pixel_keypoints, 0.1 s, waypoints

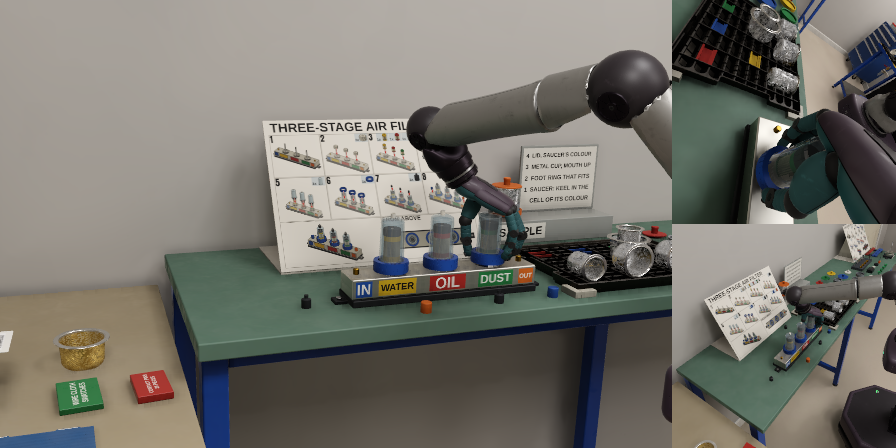R 264 44 1293, -2 97 24, 100 3 -4, 49, tips 16 13 124, 22 76 125, 3 78 126, -12 70 122, -28 71 109. Base. Camera 409, 2 -97 -23

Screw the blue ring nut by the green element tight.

R655435500636535503667539494t500509499i500495499m501497499r500499500l500500500 B500500500
